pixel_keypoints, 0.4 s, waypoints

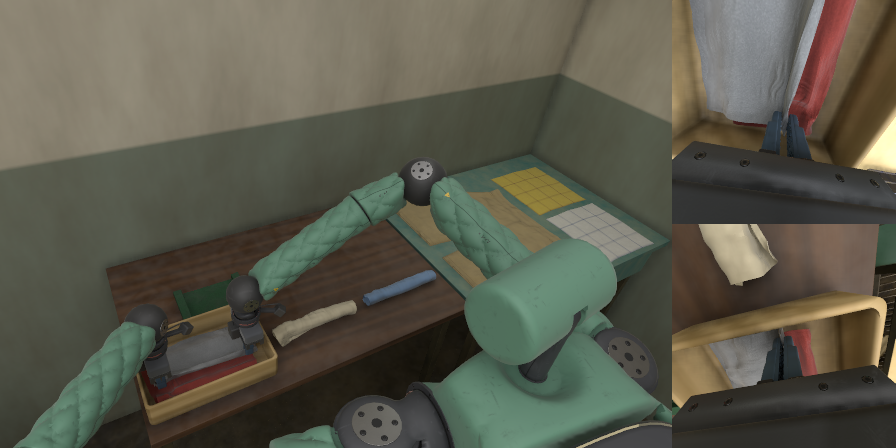R -230 327 1241, -8 78 62, 48 58 -66, 3. L -425 380 1145, -8 79 61, 48 57 -67, 10. Camera 1073, 7 -78 -62

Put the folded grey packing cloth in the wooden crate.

R410641499411678502415693496 L317688500328744497324724502
